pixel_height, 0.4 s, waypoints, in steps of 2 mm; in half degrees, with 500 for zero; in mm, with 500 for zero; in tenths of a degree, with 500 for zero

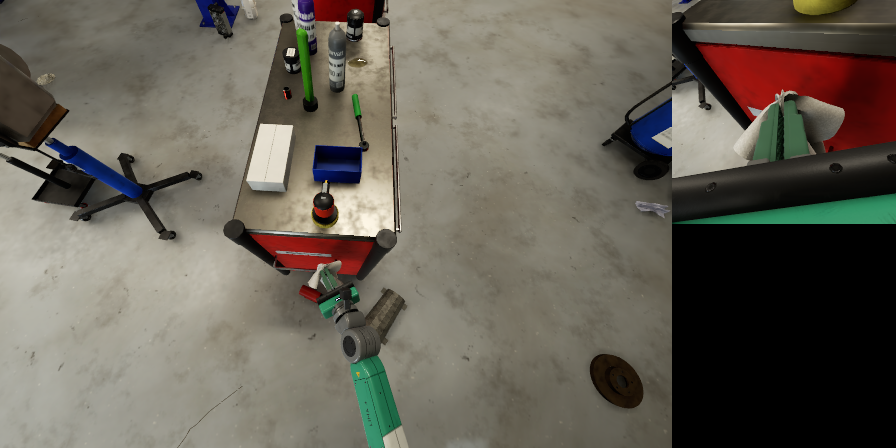R -33 703 108, -41 42 81, 89 1 45, 3. Base. Camera 1652, 0 93 36, 100 0 0

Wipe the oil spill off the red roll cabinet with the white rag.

R341266521502503502497 B500500500
